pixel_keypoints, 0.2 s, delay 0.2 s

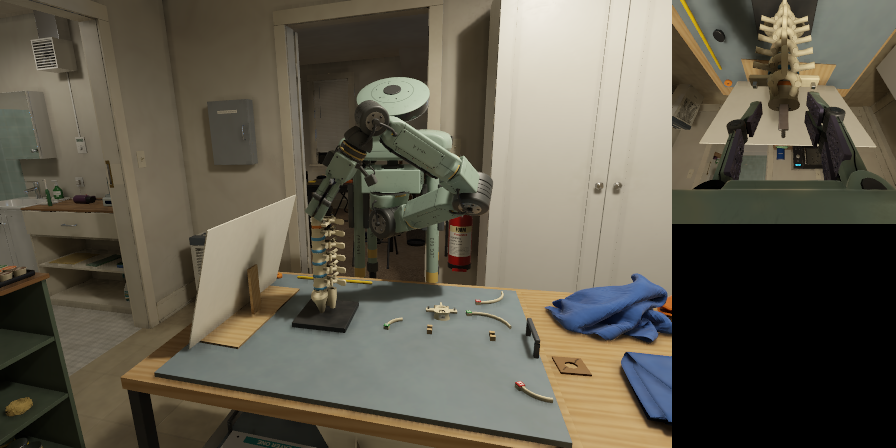R -38 -39 947, -48 80 35, -27 25 -93, 56. Base. Camera 1355, -4 -97 -24

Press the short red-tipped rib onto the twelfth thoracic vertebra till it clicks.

R523393481503454482495463480
